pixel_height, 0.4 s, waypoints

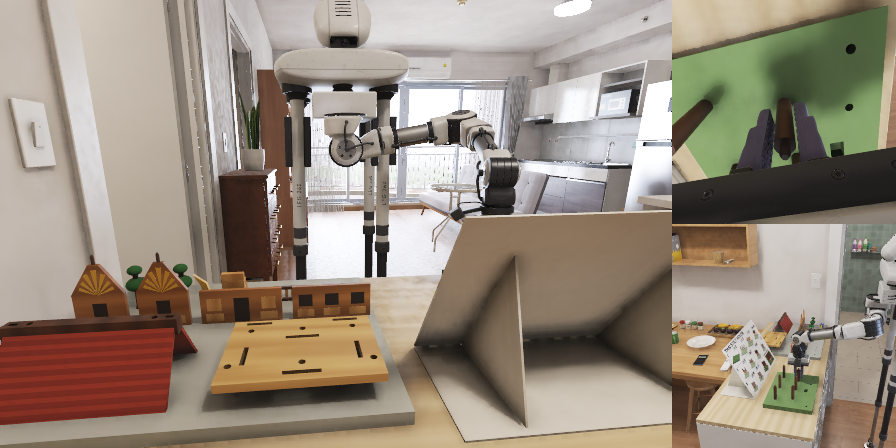R 354 284 727, 0 100 1, -10 -1 100, 21. Base. Camera 344, 0 23 97, 100 1 0

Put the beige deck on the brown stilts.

R489267065499500500511 B500500500
